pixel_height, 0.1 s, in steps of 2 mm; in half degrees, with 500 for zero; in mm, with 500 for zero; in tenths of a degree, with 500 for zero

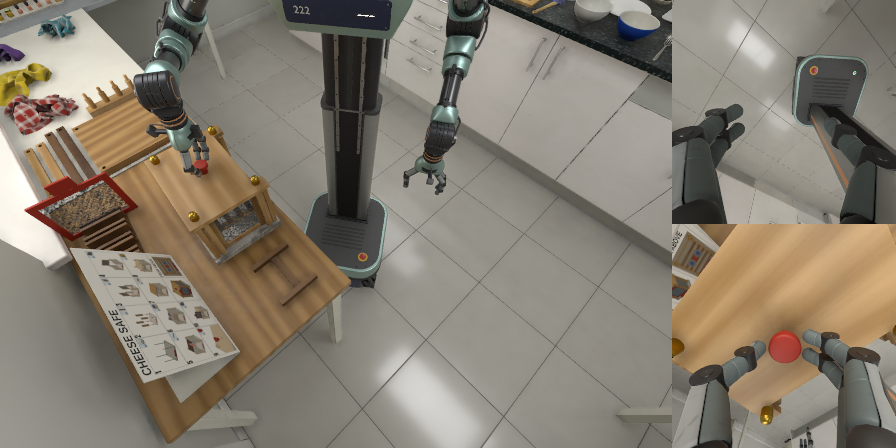R -385 676 596, -1 100 0, -1 0 100, 40, tips 0 -29 146, 12 28 146, -12 28 147. L 279 905 683, 0 100 0, -98 0 19, 90, tips 0 54 145, 12 -53 147, -12 -53 147. Base. Camera 1734, -2 86 51, 100 2 0

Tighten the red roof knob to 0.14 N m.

R199163528500503500491t500505499i500496500m500495500 L421185415500500500501t500500501i500500500m500500500 B500500500
